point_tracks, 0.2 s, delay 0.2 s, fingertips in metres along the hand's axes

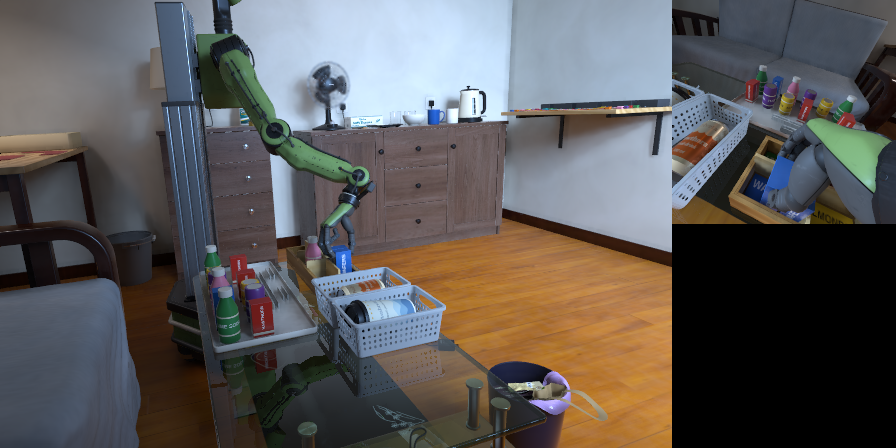R 14 78 1276, 20 98 -4, -93 18 -32, 42, tips 15 18 124, 24 74 125, 7 74 125, -10 43 56. Base. Camera 903, -4 -97 -24
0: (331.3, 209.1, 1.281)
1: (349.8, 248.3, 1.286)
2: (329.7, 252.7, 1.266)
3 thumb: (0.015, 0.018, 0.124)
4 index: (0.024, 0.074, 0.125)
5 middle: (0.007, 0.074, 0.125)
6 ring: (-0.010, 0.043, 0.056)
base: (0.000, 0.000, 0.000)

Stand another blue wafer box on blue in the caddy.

0: (331.3, 209.9, 1.282)
1: (347.5, 249.7, 1.285)
2: (332.2, 253.0, 1.270)
3 thumb: (0.015, 0.021, 0.124)
4 index: (0.024, 0.073, 0.125)
5 middle: (0.007, 0.072, 0.125)
6 ring: (-0.010, 0.043, 0.055)
